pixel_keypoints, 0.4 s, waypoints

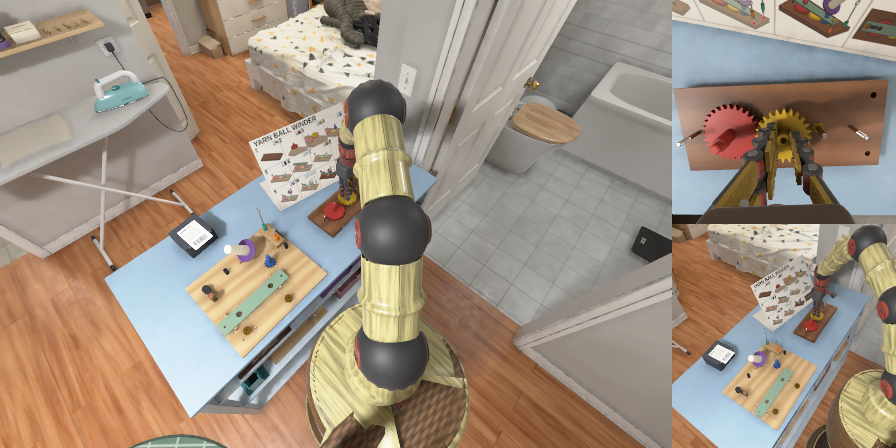R 46 -125 1156, 0 57 82, 67 -61 42, 15. Base. Camera 967, 0 -56 -83

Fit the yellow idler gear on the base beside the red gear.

R512424508509457510512453505 B500499500
